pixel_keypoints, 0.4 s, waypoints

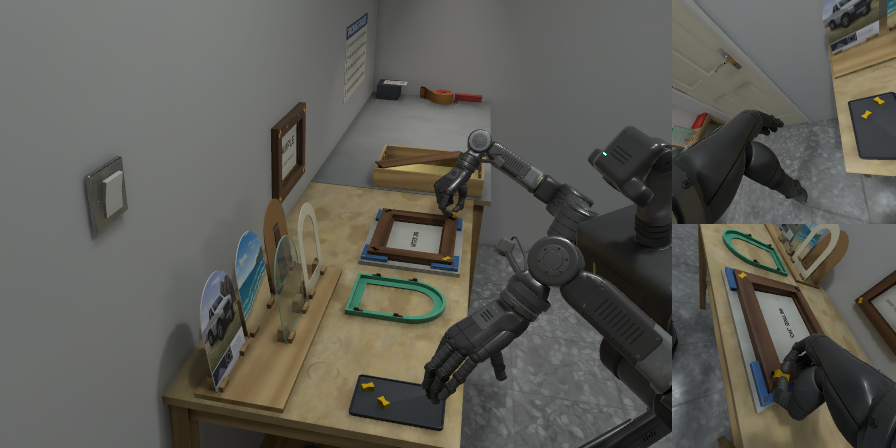R 332 -26 1833, -1 92 40, -84 21 -50, 1, tips 18 34 106, 20 54 108, 7 45 63, -10 43 56, -22 42 51. L 192 231 940, -3 90 43, 96 -9 25, 96, tips 15 12 123, 21 -106 124, 4 -106 125, -13 -107 122, -28 -104 102. Base. Camera 804, 3 -90 -43

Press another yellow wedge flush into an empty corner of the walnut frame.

R616428499614486498611487501t500504498i501494496m500500500r500499500l501500500 B500500500
